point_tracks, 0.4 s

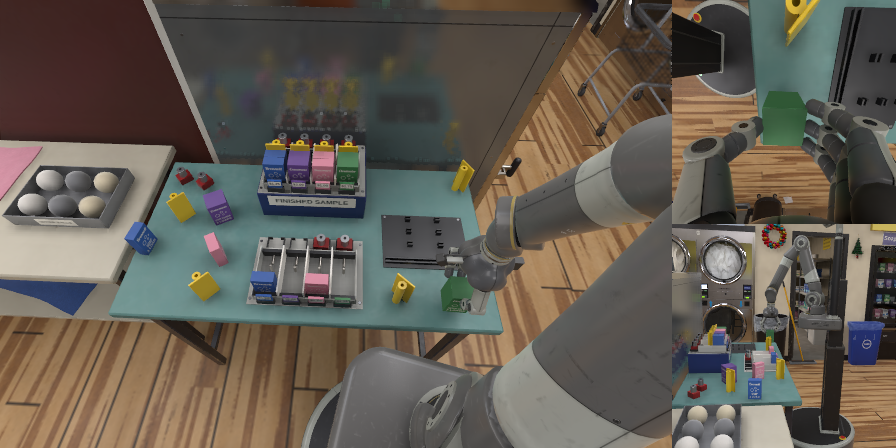R 301 148 761, 0 54 84, 9 -84 54, 51, tips 0 -38 175, 30 36 178, 0 36 178, -30 36 178. Base. Head 15 56. Camera 1704, 0 -56 -83
0: (483.2, 263.9, 0.660)
1: (465.7, 300.9, 0.742)
2: (461.8, 272.3, 0.780)
3: (0.000, -0.038, 0.175)
4: (0.030, 0.036, 0.178)
5: (0.000, 0.036, 0.178)
6: (-0.030, 0.036, 0.178)
base: (0.000, 0.000, 0.000)
head: (0.270, 0.978)

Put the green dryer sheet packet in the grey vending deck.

0: (464.7, 241.3, 0.608)
1: (447.4, 280.5, 0.694)
2: (444.6, 257.1, 0.724)
3: (0.000, -0.026, 0.173)
4: (0.030, 0.030, 0.177)
5: (0.000, 0.029, 0.176)
6: (-0.030, 0.029, 0.176)
